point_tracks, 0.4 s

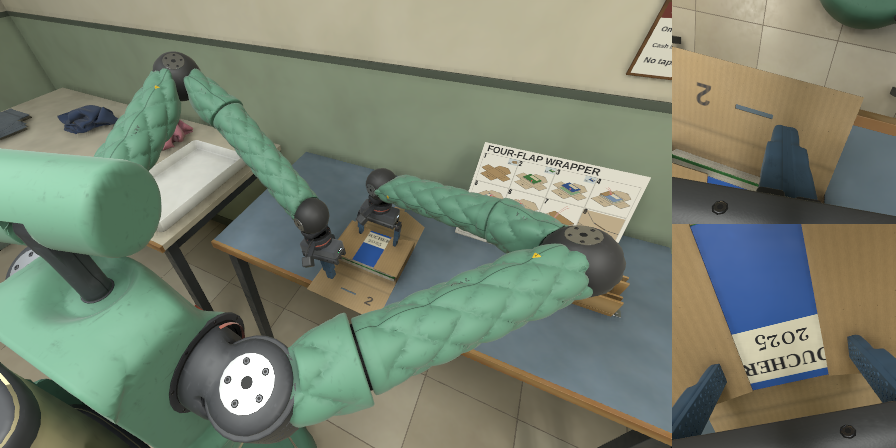R 135 38 1083, 4 71 70, -87 -32 38, 108. L -14 139 951, 22 77 61, -84 -16 51, 0. Base. Camera 830, -4 -72 -70
0: (379.0, 206.8, 0.999)
1: (395.8, 241.6, 1.058)
2: (359.3, 228.1, 1.107)
10: (319.3, 241.1, 0.878)
11: (326.9, 271.4, 0.956)
12: (332.8, 273.1, 0.946)
base: (0.000, 0.000, 0.000)

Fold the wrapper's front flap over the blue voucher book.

0: (379.1, 208.1, 1.003)
1: (395.8, 242.8, 1.062)
2: (359.4, 229.3, 1.111)
10: (322.4, 267.0, 0.849)
11: (322.3, 292.6, 0.936)
12: (328.5, 295.5, 0.929)
